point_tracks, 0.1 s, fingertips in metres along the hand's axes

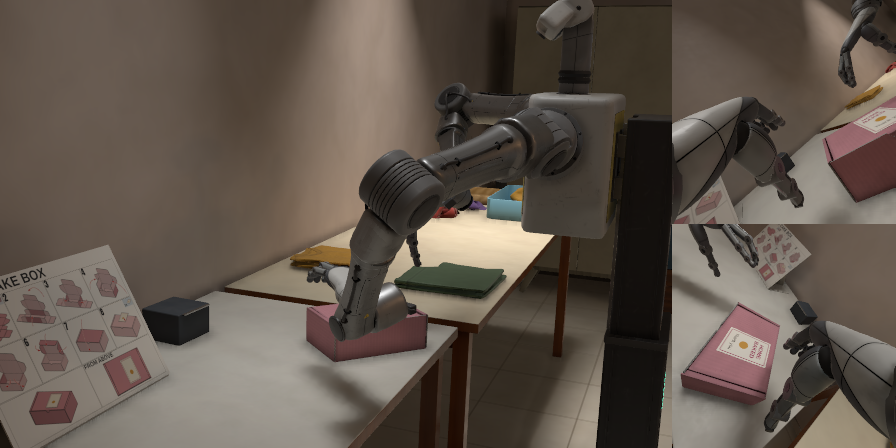R 144 95 1972, -5 98 19, -97 0 -25, 104, tips 9 -10 133, 25 112 135, 7 113 135, -11 113 132. L -10 167 1702, -38 52 76, 31 85 -43, 104, tips 9 10 133, 25 -110 135, 7 -113 136, -11 -113 132. Base. Camera 1429, 2 -98 -19
0: (397.2, 213.4, 1.949)
1: (417.8, 261.6, 1.987)
2: (369.6, 262.0, 1.956)
3 thumb: (0.009, -0.010, 0.133)
4 index: (0.025, 0.112, 0.135)
5 middle: (0.007, 0.113, 0.135)
6 ring: (-0.011, 0.113, 0.132)
10: (352.5, 275.0, 1.610)
11: (339.4, 328.6, 1.676)
12: (321.1, 276.3, 1.728)
13 thumb: (0.009, 0.010, 0.133)
14 index: (0.025, -0.110, 0.135)
15 middle: (0.007, -0.113, 0.136)
16 ring: (-0.011, -0.113, 0.132)
base: (0.000, 0.000, 0.000)

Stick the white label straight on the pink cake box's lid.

done
